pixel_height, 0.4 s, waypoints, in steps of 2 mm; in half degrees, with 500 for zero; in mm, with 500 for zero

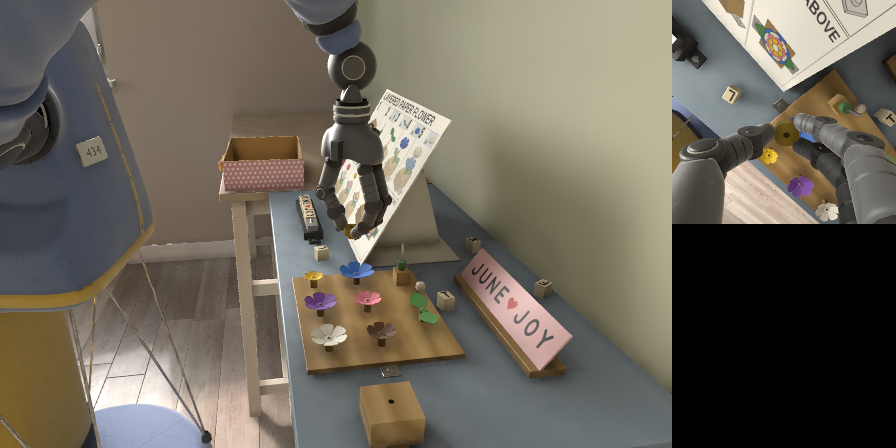R 26 328 810, 0 100 -1, 81 -1 -59, 19, tips 0 -21 177, 15 20 178, -15 21 178. Camera 1235, 0 38 93, 100 0 0

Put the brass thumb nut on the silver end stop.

R322200453501449500485t500507498i500494499m500495498
